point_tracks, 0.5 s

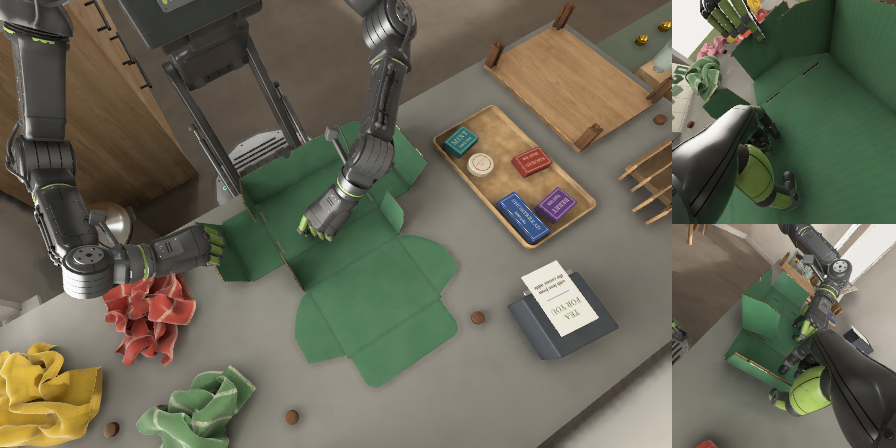R -246 52 737, 28 25 93, 83 -55 -11, 11, tips 15 27 125, 15 64 126, 7 44 74, -10 40 66, -21 39 59. L -21 2 808, 6 40 92, 83 -53 17, 29, tips 15 -16 107, 16 -78 107, 6 -43 74, -10 -40 66, -21 -39 60. Base. Camera 741, -6 -39 -92
0: (171.8, 236.3, 0.626)
1: (207.1, 253.2, 0.738)
2: (219.4, 244.8, 0.735)
3: (0.015, 0.027, 0.125)
4: (0.015, 0.064, 0.126)
5: (0.007, 0.044, 0.074)
6: (-0.010, 0.040, 0.066)
7: (-0.021, 0.039, 0.059)
10: (319.9, 199.4, 0.698)
11: (334.6, 218.2, 0.812)
12: (316.1, 230.1, 0.804)
13: (0.015, -0.016, 0.107)
14: (0.016, -0.078, 0.107)
15: (0.006, -0.043, 0.074)
16: (-0.010, -0.040, 0.066)
17: (-0.021, -0.039, 0.060)
base: (0.000, 0.000, 0.000)

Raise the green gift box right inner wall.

0: (172.1, 236.8, 0.626)
1: (209.5, 252.0, 0.738)
2: (217.4, 246.7, 0.736)
3: (0.015, 0.037, 0.125)
4: (0.017, 0.052, 0.126)
10: (321.3, 201.2, 0.711)
11: (336.0, 218.7, 0.826)
12: (316.9, 230.8, 0.817)
13: (0.015, -0.015, 0.108)
14: (0.016, -0.079, 0.109)
